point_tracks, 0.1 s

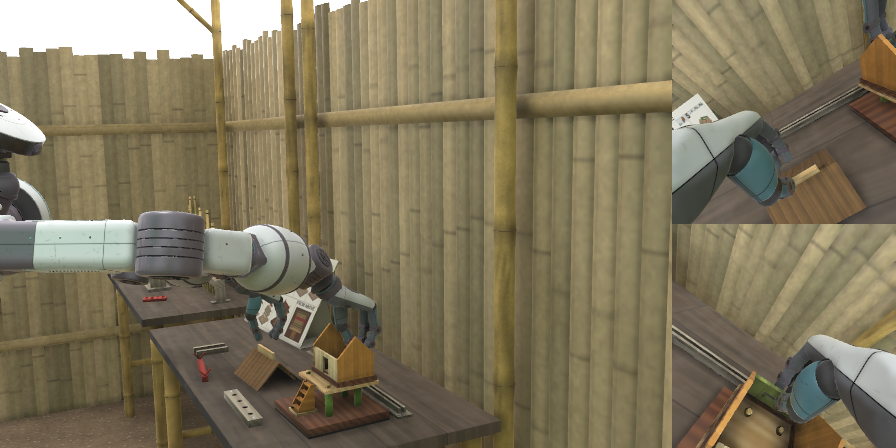R 54 296 1689, 11 98 14, 88 -16 44, 0, tips 21 47 152, 33 68 154, 9 67 154. L -192 301 1916, 3 99 13, -87 9 -49, 23, tips 21 -36 153, 34 -80 154, 9 -80 155. Base. Camera 672, -3 -99 -13
0: (352.3, 296.8, 1.671)
1: (353.8, 345.5, 1.684)
2: (360.9, 343.6, 1.693)
3: (0.021, 0.047, 0.152)
4: (0.033, 0.068, 0.154)
5: (0.009, 0.067, 0.154)
10: (263.6, 289.6, 1.900)
11: (258.1, 333.5, 1.905)
12: (272.4, 330.9, 1.926)
13: (0.021, -0.036, 0.153)
14: (0.034, -0.080, 0.154)
15: (0.009, -0.080, 0.155)
base: (0.000, 0.000, 0.000)

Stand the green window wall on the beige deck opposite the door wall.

0: (352.9, 299.3, 1.671)
1: (354.1, 348.0, 1.685)
2: (361.2, 346.0, 1.693)
3: (0.024, 0.073, 0.142)
4: (0.031, 0.055, 0.149)
5: (0.007, 0.054, 0.147)
10: (263.7, 289.7, 1.900)
11: (258.1, 333.6, 1.905)
12: (272.6, 331.0, 1.926)
15: (0.009, -0.080, 0.154)
